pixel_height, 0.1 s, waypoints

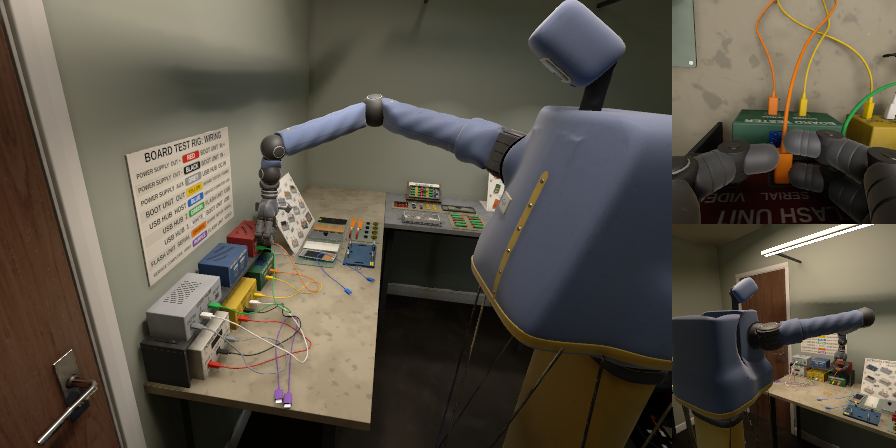R -229 589 1196, -4 99 -11, -14 -12 -98, 5, tips 0 -16 159, 15 9 160, -15 15 159. Base. Camera 739, 2 38 92, 100 -5 0

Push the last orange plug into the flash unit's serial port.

R267242151500500500495t500507494i500496496m500495496 B500500500
